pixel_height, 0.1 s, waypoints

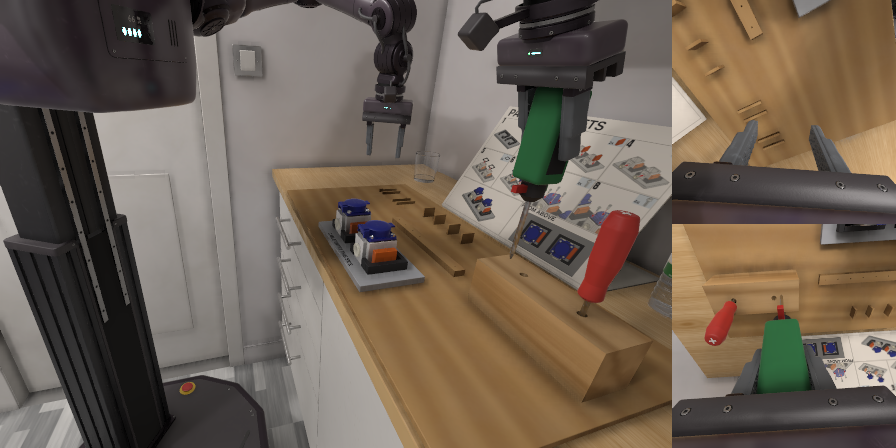R 257 62 400, 32 94 12, -33 -1 94, 42. L 126 166 824, 2 100 9, -97 0 23, 60. Base. Camera 317, 2 41 91, 100 -5 0

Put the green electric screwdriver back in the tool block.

R567145255499503500490 L382150151500500500500
